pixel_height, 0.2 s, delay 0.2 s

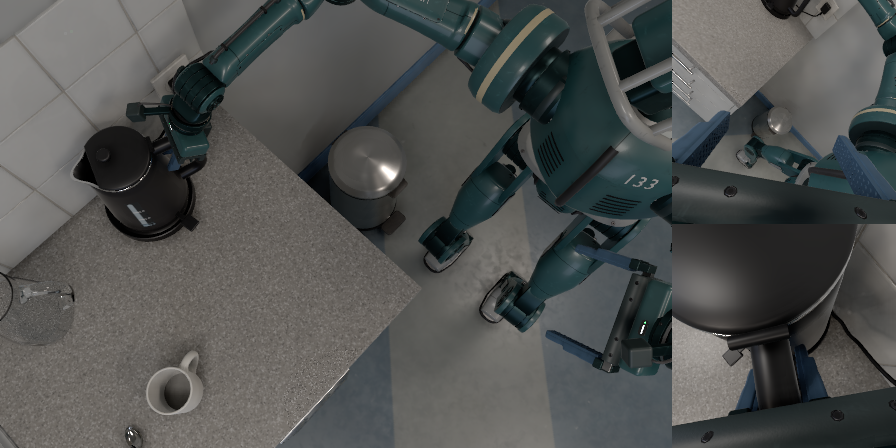R -309 968 432, -45 88 -17, -41 -4 91, 24. L 308 747 135, -57 66 49, 27 -41 87, 110. Camera 1114, 0 95 30, 100 0 0

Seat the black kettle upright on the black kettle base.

R171157138498500503476 L572294367500500500500
